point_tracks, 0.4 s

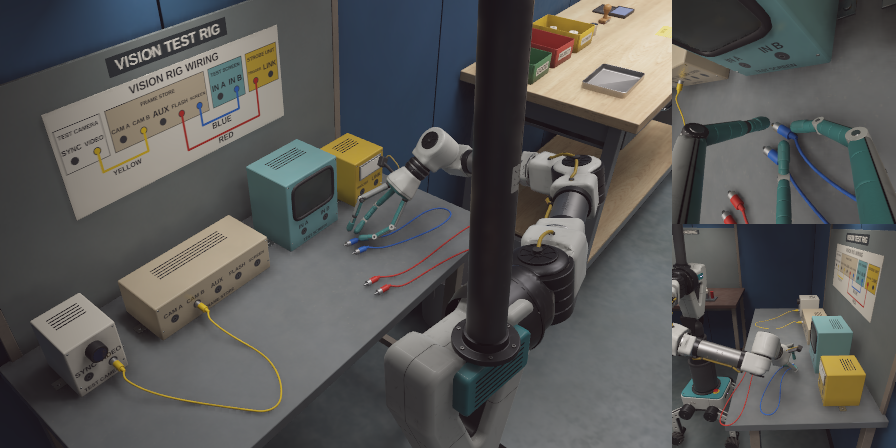R 56 20 1594, -66 71 24, 67 42 61, 26, tips 0 -26 200, 14 8 199, -14 8 199. Base. Camera 1010, -2 -80 -60
0: (389.1, 196.6, 1.565)
1: (351.0, 227.0, 1.579)
2: (362.8, 234.4, 1.608)
3: (0.000, -0.026, 0.200)
4: (0.014, 0.008, 0.199)
5: (-0.014, 0.008, 0.199)
base: (0.000, 0.000, 0.000)

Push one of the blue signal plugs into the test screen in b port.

0: (388.3, 204.0, 1.571)
1: (349.5, 233.1, 1.587)
2: (361.5, 240.8, 1.615)
3: (0.000, -0.027, 0.200)
5: (-0.015, 0.008, 0.199)
